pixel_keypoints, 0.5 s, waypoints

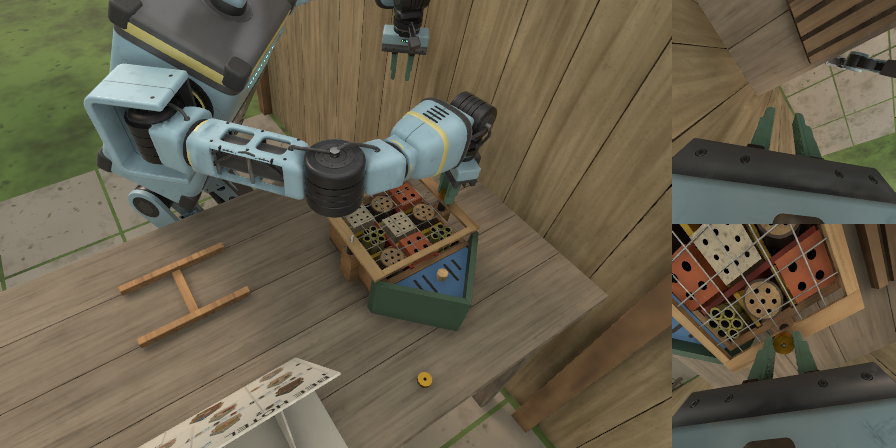R 245 -68 979, -3 64 77, -22 -75 62, 26. L 171 -398 1171, -1 63 78, -99 -12 8, 26. Base. Camera 1651, 2 -63 -77

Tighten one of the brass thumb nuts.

R621391500609462502608443499 L569211500 B500500500
